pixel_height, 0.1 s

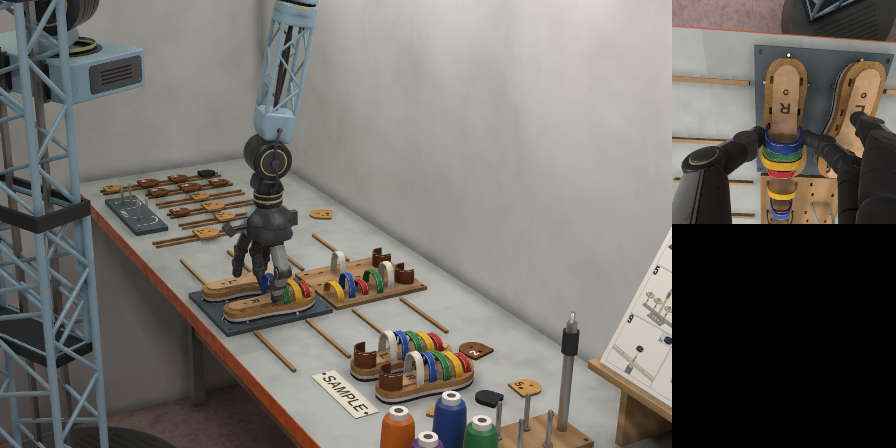R -132 943 2067, 0 100 0, -49 0 87, 42, tips 0 -34 175, 30 95 176, 0 31 177, -30 95 176. Base. Camera 1020, 0 36 93, 100 -1 0

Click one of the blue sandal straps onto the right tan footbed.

R268284071500500500485t500533487i500500500m500451476r500500500 B500500500
